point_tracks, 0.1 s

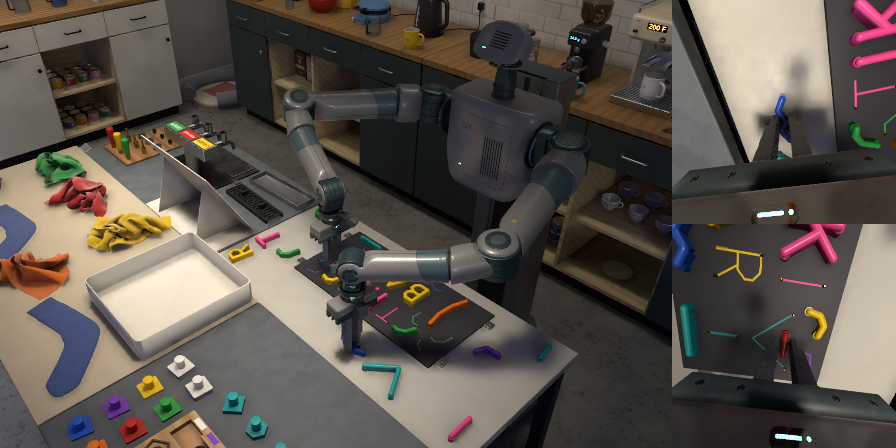R -11 122 1835, 1 82 57, -75 39 -54, 20. L 42 312 1568, 1 82 57, 79 -36 50, 17. Base. Camera 1171, -1 -82 -57
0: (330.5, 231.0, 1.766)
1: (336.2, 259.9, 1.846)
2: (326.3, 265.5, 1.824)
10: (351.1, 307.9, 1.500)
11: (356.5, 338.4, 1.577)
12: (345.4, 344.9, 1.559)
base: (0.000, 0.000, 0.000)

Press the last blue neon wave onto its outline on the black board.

0: (330.1, 231.3, 1.766)
1: (336.7, 259.7, 1.847)
2: (325.6, 266.0, 1.822)
10: (354.4, 297.3, 1.490)
11: (358.2, 329.3, 1.565)
12: (350.2, 333.9, 1.552)
